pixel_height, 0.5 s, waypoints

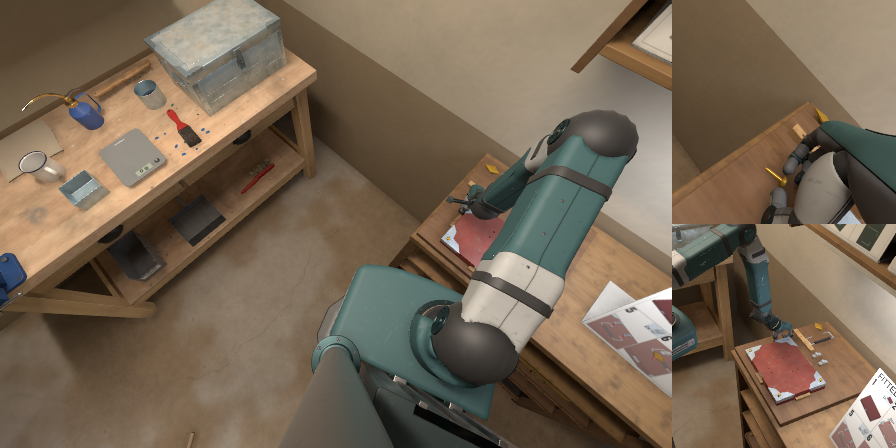R 466 889 422, 0 100 1, 54 0 84, 10, tips 17 29 107, 18 65 108, 6 43 74. Camera 907, 0 93 36, 100 0 0

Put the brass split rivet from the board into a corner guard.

R463203018500500500491t500505500i500491500m500500500
